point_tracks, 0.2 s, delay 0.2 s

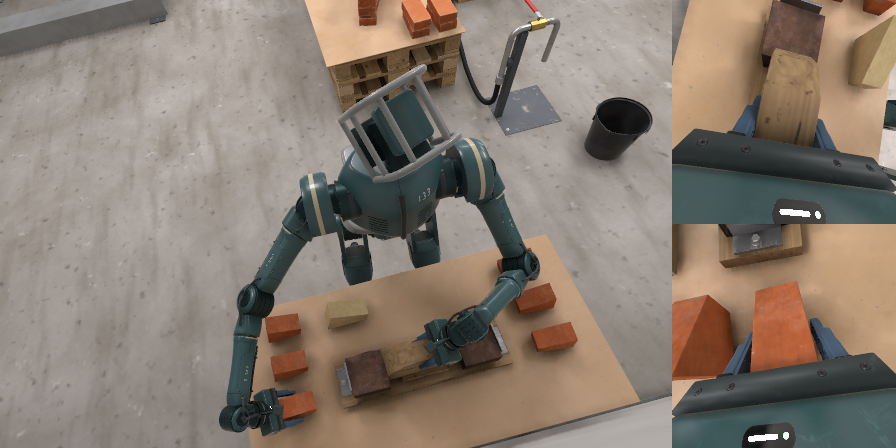R -121 535 1217, 66 18 73, 33 80 -50, 70. L 234 361 1154, -46 54 70, -23 -84 50, 54. Base. Camera 1338, -12 -49 -86
0: (261.0, 412.1, 1.130)
1: (289.3, 390.4, 1.239)
2: (297.9, 421.9, 1.194)
10: (447.3, 338.0, 1.070)
11: (415.0, 340.0, 1.173)
12: (423.7, 366.5, 1.136)
base: (0.000, 0.000, 0.000)

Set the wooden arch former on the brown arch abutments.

0: (260.9, 412.1, 1.130)
1: (291.5, 398.7, 1.227)
2: (295.5, 413.1, 1.206)
10: (446.9, 338.1, 1.070)
11: (413.9, 337.0, 1.178)
12: (424.8, 369.9, 1.132)
